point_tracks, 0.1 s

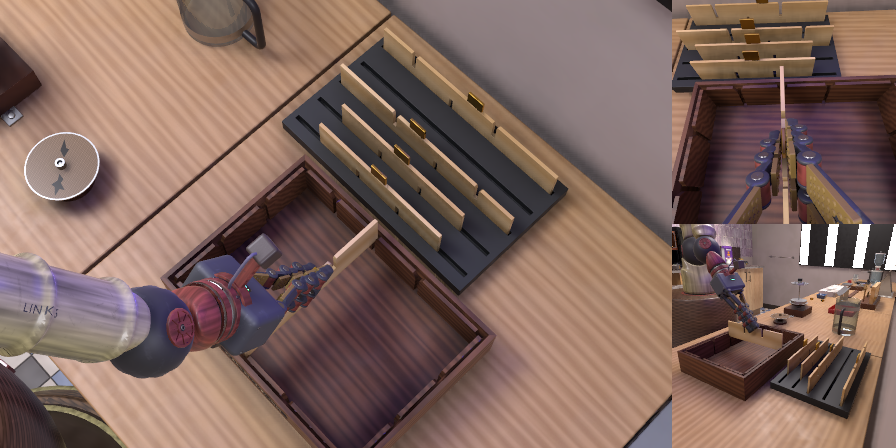R -31 62 1093, 49 -12 86, 69 66 -30, 4. Base. Camera 1148, -3 -38 -92
0: (247.2, 297.6, 0.990)
1: (300.3, 270.7, 1.097)
2: (314.6, 284.8, 1.090)
base: (0.000, 0.000, 0.000)

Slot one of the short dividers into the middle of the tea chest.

0: (249.2, 302.7, 1.007)
1: (302.6, 276.8, 1.113)
2: (314.5, 288.6, 1.107)
